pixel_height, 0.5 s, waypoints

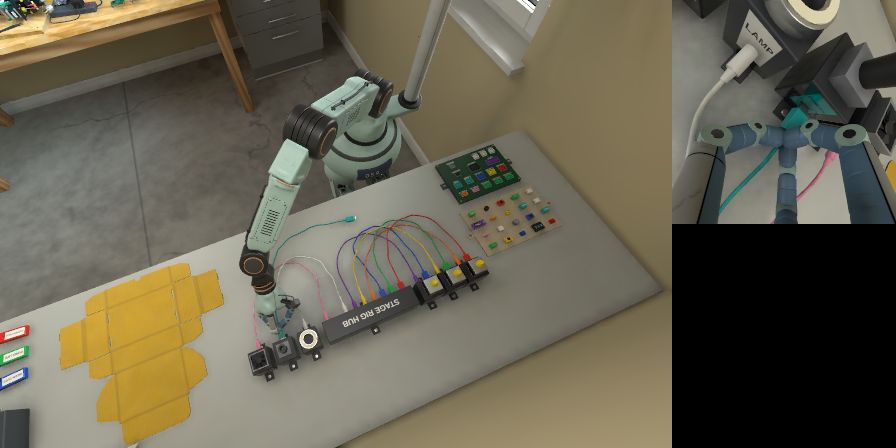R -209 985 145, 14 80 -58, -81 -25 -54, 0, tips 0 -8 134, 6 3 132, -6 8 135. Base. Camera 1019, -4 90 44, 100 4 0

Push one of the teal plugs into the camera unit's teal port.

R279329035500500500515t500517485i480488480m523483474 B500500500
